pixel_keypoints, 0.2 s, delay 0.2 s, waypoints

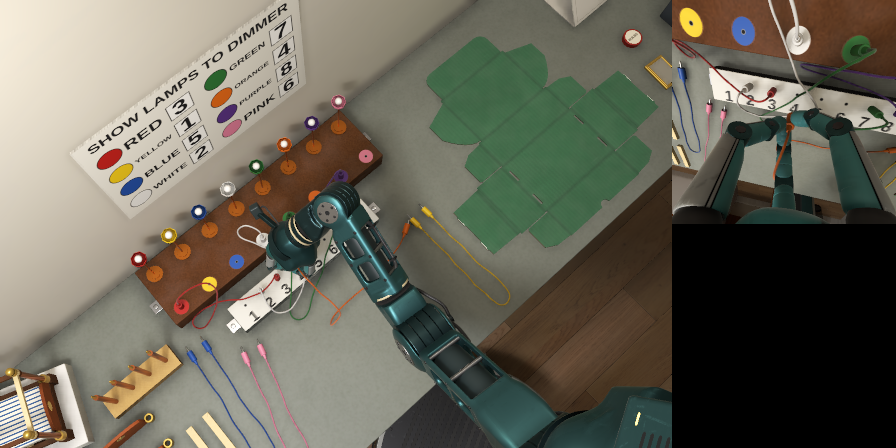R -85 79 1361, -8 39 92, 94 -28 21, 4, tips 0 -5 151, 16 9 152, -6 4 152. Base. Camera 2211, 0 -30 -96

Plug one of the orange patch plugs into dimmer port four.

R456506531443555522468549525t500526481i465480472m533481469 B500500500
